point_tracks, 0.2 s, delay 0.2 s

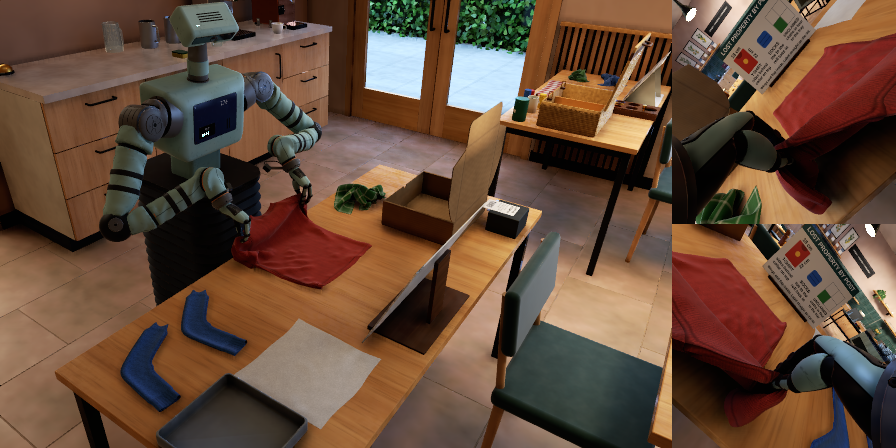R -284 42 1650, 2 88 47, 85 22 -47, 0, tips 11 35 105, 18 43 106, 2 44 105. L -115 -78 1868, 2 88 47, -80 -27 54, 0, tips 9 -36 104, 18 -39 104, 2 -43 108. Base. Camera 968, 2 -87 -50
0: (237.8, 201.4, 1.593)
1: (239.5, 236.0, 1.654)
2: (244.6, 237.5, 1.645)
3: (0.011, 0.035, 0.105)
4: (0.018, 0.043, 0.106)
5: (0.002, 0.044, 0.105)
10: (299.9, 168.2, 1.811)
11: (299.5, 199.8, 1.873)
12: (303.9, 201.2, 1.862)
13: (0.009, -0.036, 0.104)
14: (0.018, -0.039, 0.104)
15: (0.002, -0.043, 0.108)
base: (0.000, 0.000, 0.000)

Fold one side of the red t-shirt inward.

0: (248.6, 196.5, 1.560)
1: (248.2, 231.4, 1.623)
2: (254.0, 232.9, 1.616)
3: (0.018, 0.073, 0.083)
4: (0.015, 0.019, 0.092)
5: (0.004, 0.032, 0.099)
10: (310.4, 163.2, 1.778)
11: (308.5, 194.8, 1.843)
12: (312.5, 196.7, 1.831)
13: (0.018, -0.070, 0.083)
14: (0.014, -0.016, 0.090)
15: (0.005, -0.026, 0.097)
